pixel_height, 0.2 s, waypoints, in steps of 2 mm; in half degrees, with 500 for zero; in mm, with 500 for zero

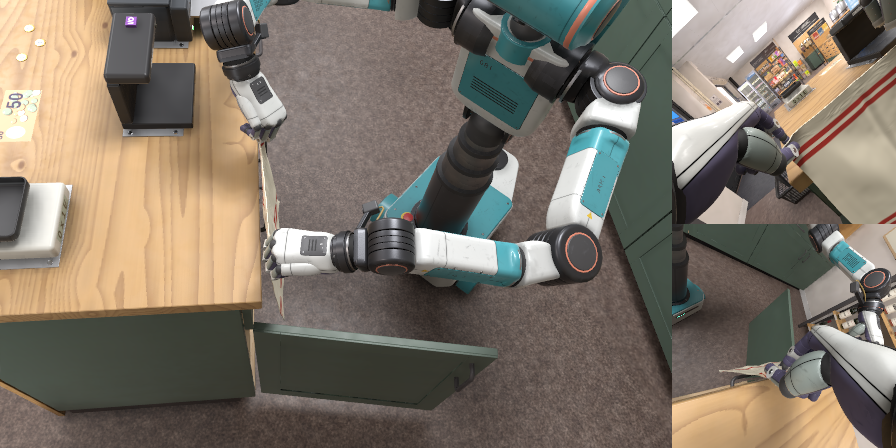R -71 840 664, -20 98 -4, 77 13 -63, 0, tips 34 46 118, 21 49 119, 5 32 96, -9 29 92, -21 31 87. L -32 842 398, -45 89 3, 89 45 -6, 0, tips 28 -46 119, 22 -58 121, 5 -29 74, -8 -26 70, -17 -29 63. Camera 1769, 8 87 49, 100 -9 0

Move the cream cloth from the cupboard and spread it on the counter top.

R235141453496506503500t498503499i501497499m500499499r501499500l499500500 L246265452500478504500t497496498i499508497m500500500r500500499l501500502
